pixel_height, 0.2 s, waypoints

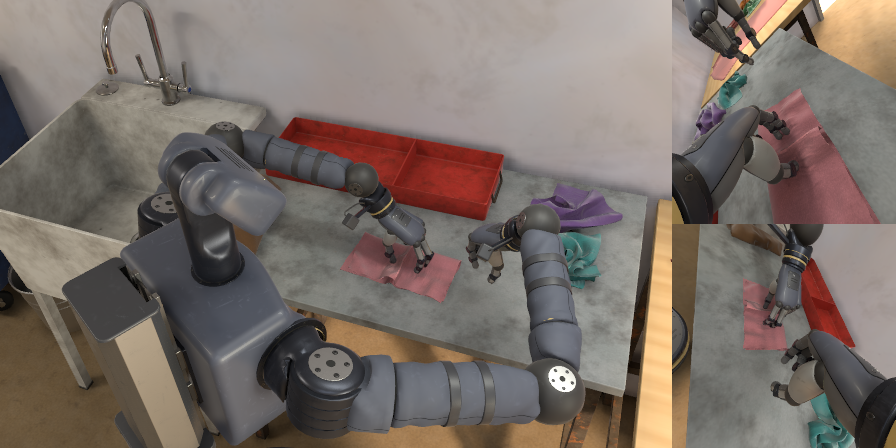R 234 1041 959, 0 100 -1, -52 1 86, 19, tips 15 23 124, 15 71 125, 6 43 74, -9 40 66, -21 39 60. L 87 1126 1071, 1 100 0, -91 1 42, 44, tips 15 -18 124, 24 -77 125, 6 -76 125, -10 -40 61, -21 -40 55. Base. Camera 1141, -4 68 73, 100 6 0

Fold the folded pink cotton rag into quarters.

R482269100500500500499t500499500i500500500m500500500r500500500l500499500 L404262013500500501501t500501500m500499500r500500502l500500502 B500500500
